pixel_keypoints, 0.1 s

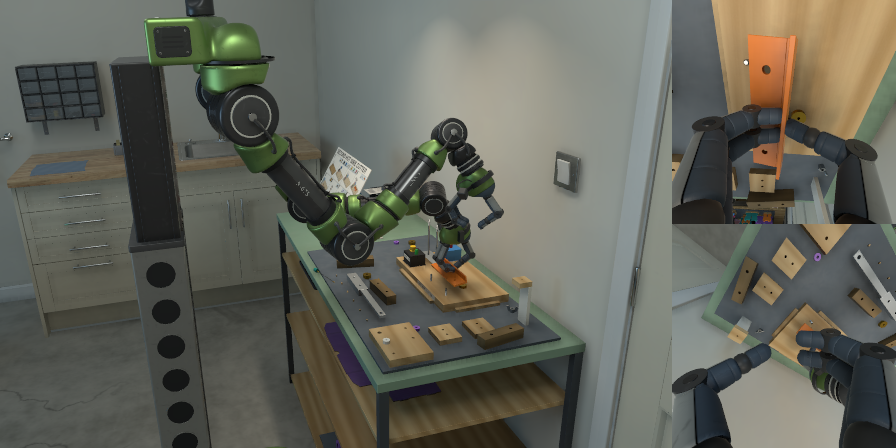R 335 7 1424, 4 91 42, -87 -17 46, 24, tips 0 -21 130, 12 20 130, -12 20 131. L 337 133 1663, 3 94 34, 96 -12 25, 0, tips 0 8 128, 12 -8 130, -12 -8 130. Base. Camera 778, -3 -94 -34

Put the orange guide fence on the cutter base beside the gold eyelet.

R637435500641504501627501499t500499500i500500500m500500500 L617511502620569503610570501t500491495i500508495m500509495 B500500500
